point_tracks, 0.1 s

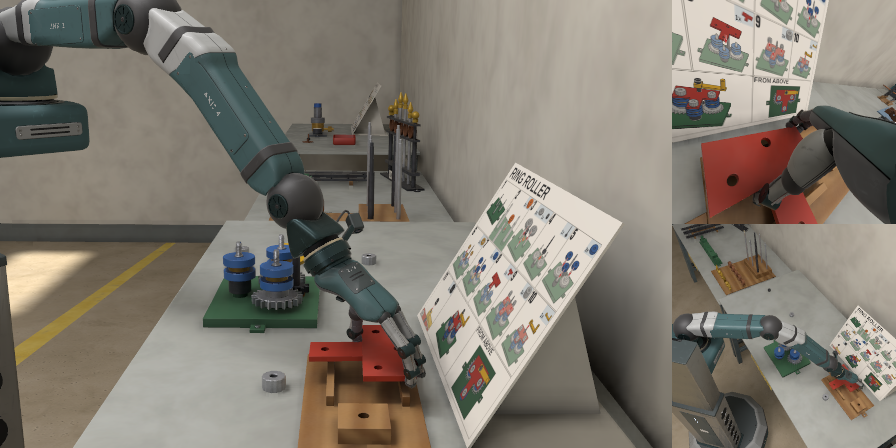R 62 176 960, 17 91 38, 60 21 -77, 96, tips 16 -6 123, 23 111 120, 2 116 119. Base. Camera 437, 1 -97 -23
0: (367.4, 276.3, 0.914)
1: (354.2, 341.2, 1.004)
2: (411.3, 371.8, 0.915)
3: (0.016, -0.006, 0.123)
4: (0.023, 0.111, 0.120)
5: (0.002, 0.116, 0.119)
base: (0.000, 0.000, 0.000)

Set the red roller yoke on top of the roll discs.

0: (358.5, 249.1, 0.909)
1: (347.5, 317.2, 0.997)
2: (400.7, 344.4, 0.913)
3: (0.018, 0.018, 0.125)
4: (0.019, 0.098, 0.123)
5: (0.005, 0.102, 0.122)
